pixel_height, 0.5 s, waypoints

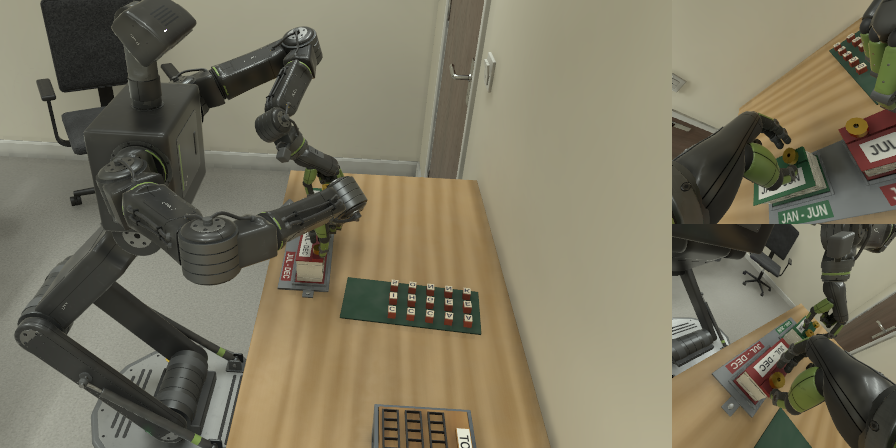R -9 782 1107, -3 100 7, -24 -8 97, 33, tips 15 23 124, 24 70 126, 7 71 125, -10 40 66, -21 39 60. L -1 781 1296, 8 100 0, -99 8 -9, 33, tips 14 -23 124, 24 -70 125, 7 -71 125, -10 -40 66, -22 -39 60. Base. Camera 880, 2 55 84, 100 -3 0

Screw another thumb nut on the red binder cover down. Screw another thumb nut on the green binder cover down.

R317245094500383499499t500499500m500500500r500500500l500500500 L324199095501383500501t500500500i500500500m500500500r500500500l500500500
